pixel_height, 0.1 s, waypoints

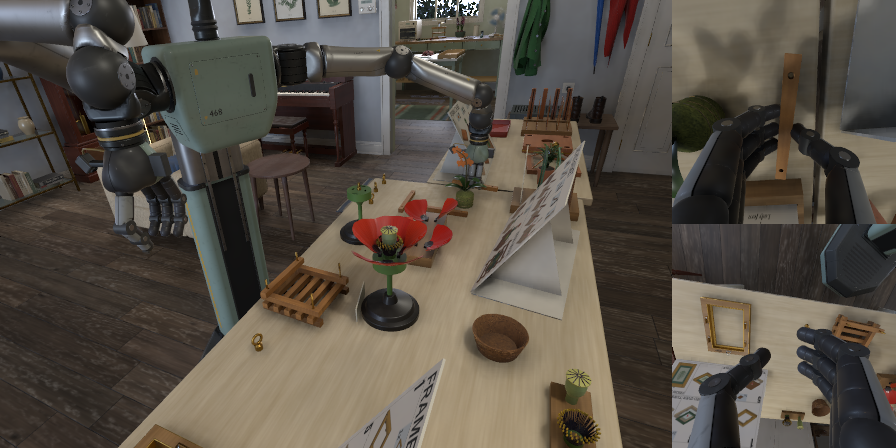R -306 285 531, 0 100 0, 21 0 98, 30, tips 0 -25 145, 23 23 147, 0 23 147, -23 23 147. L 453 568 1291, 0 100 0, 57 0 82, 10, tips 0 16 145, 23 -12 147, 0 -12 146, -23 -12 147. Base. Camera 607, -3 48 88, 100 7 0

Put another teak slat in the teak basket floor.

R154233322500499499501t500500500i500500500m500500500r500500500 L476162119500500501490t500485493i500509497m500507498r500508497 B500501500
